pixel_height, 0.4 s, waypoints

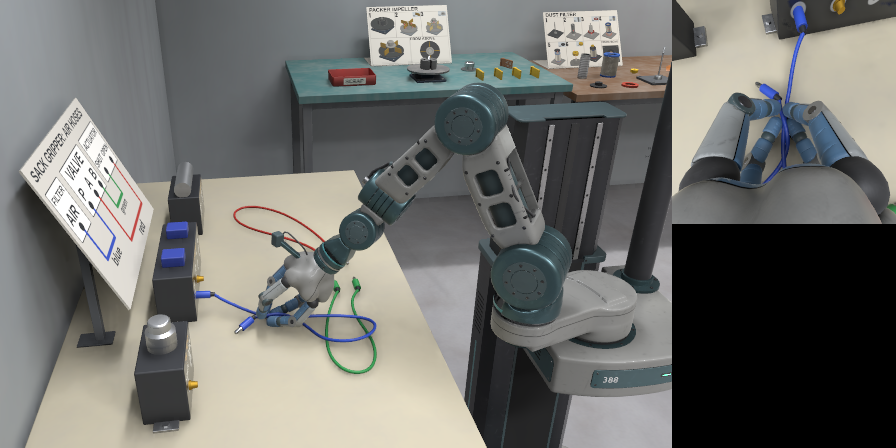R -131 722 1053, -68 73 5, 57 48 67, 17, tips 0 -19 157, 11 0 160, 0 17 158, -16 0 158. Base. Camera 747, 0 45 89, 100 0 0

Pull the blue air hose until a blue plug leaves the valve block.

R292313024500500499483t500513494i478500484m500479488r520500488 B500500500
